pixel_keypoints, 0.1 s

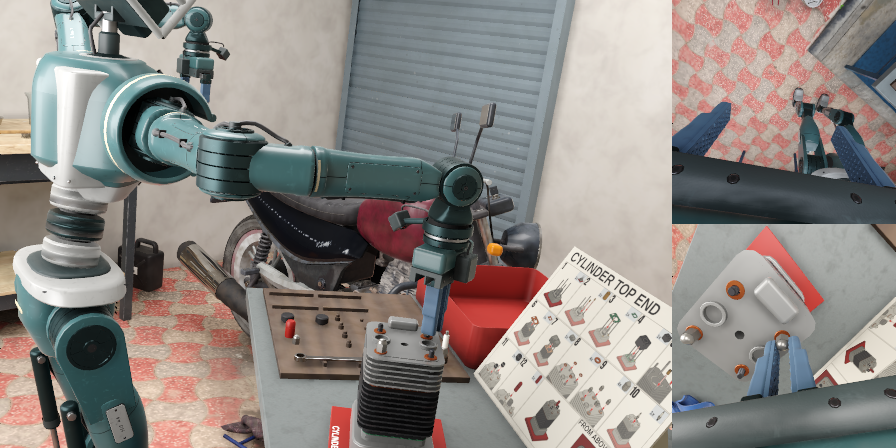R 138 143 1028, -11 96 26, 51 -17 84, 12. L -358 -299 1806, -11 96 26, 56 28 -78, 110. Base. Camera 592, 12 -96 -26

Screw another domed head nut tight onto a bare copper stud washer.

R606528499588649507599646491 L361249500 B500500500
